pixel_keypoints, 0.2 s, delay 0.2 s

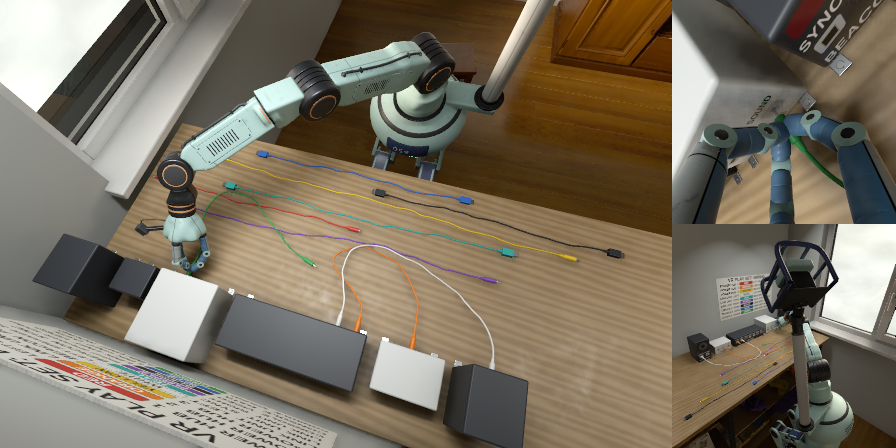R -369 109 875, -8 90 43, 19 -41 89, 0, tips 0 -3 141, 9 3 144, -9 2 144. Base. Camera 1649, -6 -41 -91

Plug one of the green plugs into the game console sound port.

R347502499347573486358559511t500515489i470485474m530486474 B500500500
